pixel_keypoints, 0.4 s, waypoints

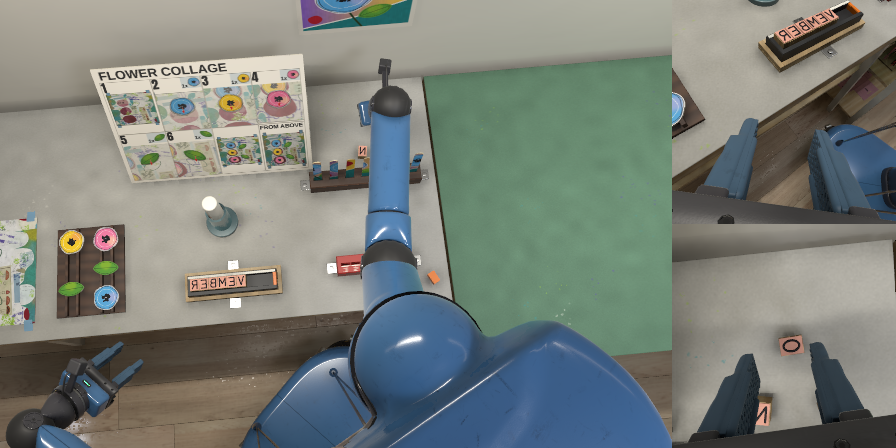R 90 -246 1402, -6 -10 99, 98 -18 4, 44. L -417 267 1240, 46 -39 80, 77 61 -15, 44. Base. Camera 1383, 0 -24 -97

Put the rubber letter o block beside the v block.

R546343540526351537554345537 L244753500 B500500500
